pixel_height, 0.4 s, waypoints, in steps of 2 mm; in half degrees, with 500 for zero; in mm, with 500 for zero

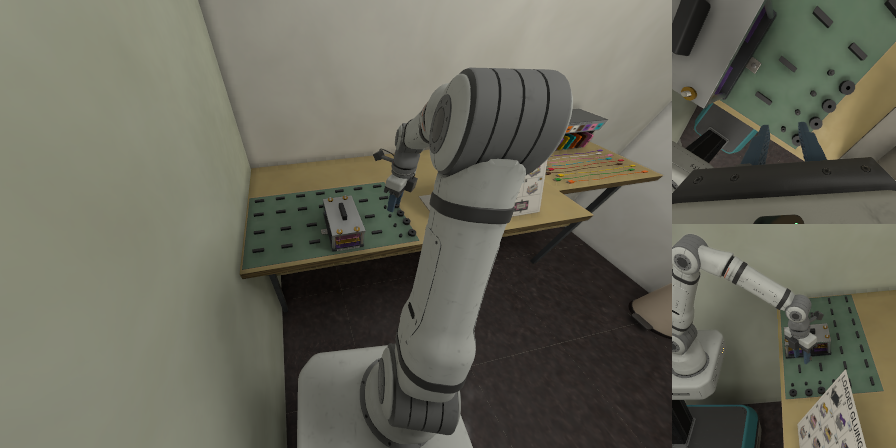R 192 483 562, -1 100 1, 59 0 80, 38. Camera 1456, 0 72 70, 100 0 0

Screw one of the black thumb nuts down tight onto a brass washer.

R412218465499474499500
